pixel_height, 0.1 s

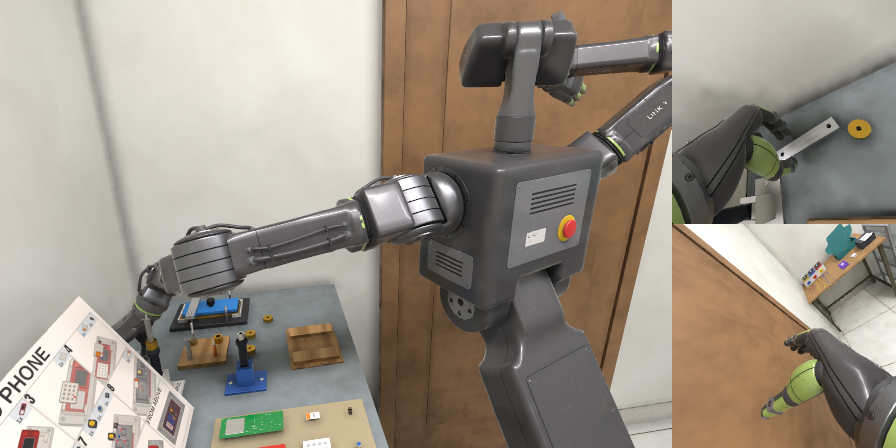R 549 -8 1073, 7 14 99, 97 20 -10, 96, tips 15 -12 123, 21 106 124, 4 106 125, -13 107 122, -28 104 102. L -456 548 712, 1 100 -1, 93 -1 37, 36, tips 14 -22 124, 24 -72 125, 7 -72 125, -10 -40 66, -22 -39 60. Base. Camera 578, -1 32 95, 100 2 0

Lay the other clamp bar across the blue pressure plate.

R550082586500500500500 L131371015500500500499t500500500i500500500m500500500r500500500l500500500 B500500500
